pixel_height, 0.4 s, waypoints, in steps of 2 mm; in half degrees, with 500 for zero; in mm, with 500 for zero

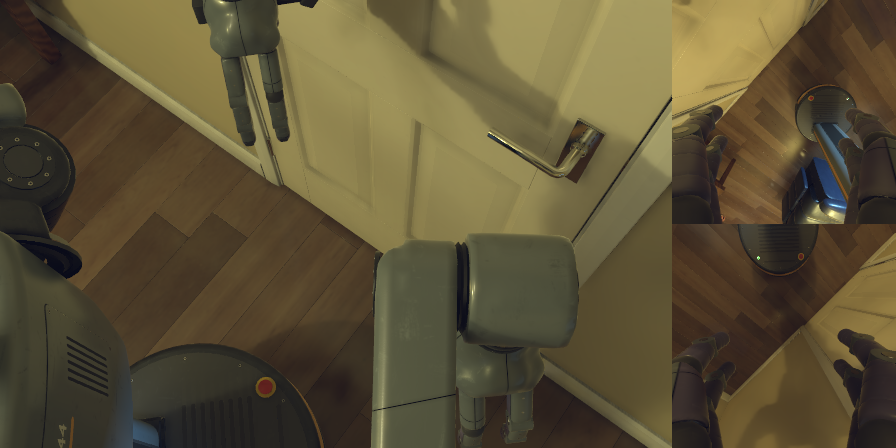R 100 754 155, 0 100 2, -11 -2 99, 138, tips 22 -79 176, 22 79 176, -22 79 176, -22 -79 176. L -149 783 540, 0 100 0, 11 0 -99, 151, tips 22 88 176, 22 -88 176, -22 -88 176, -22 88 176. Camera 1917, -6 92 38, 100 6 0

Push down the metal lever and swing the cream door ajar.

R471311564526509495474t500511500i500483500m500483500r500517500 L228076581500511496500
